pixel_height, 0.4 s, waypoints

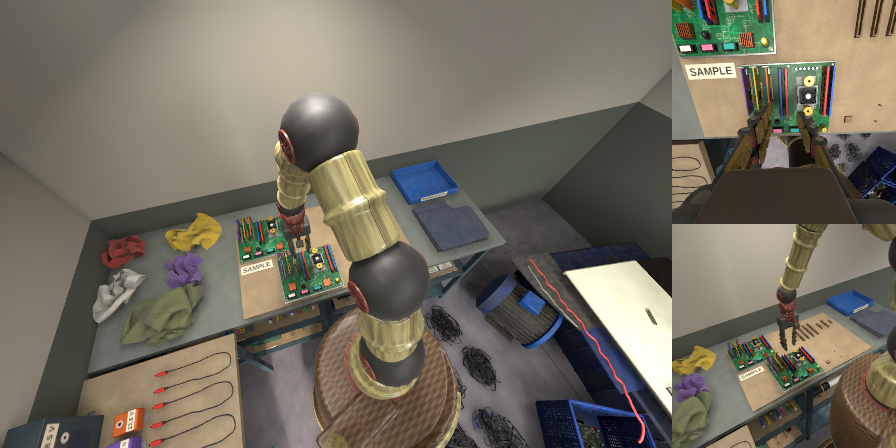R -136 846 492, 0 100 0, 95 0 31, 41. Base. Camera 1044, 0 81 59, 100 0 0

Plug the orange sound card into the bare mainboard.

R300248203499500500558 B500499500
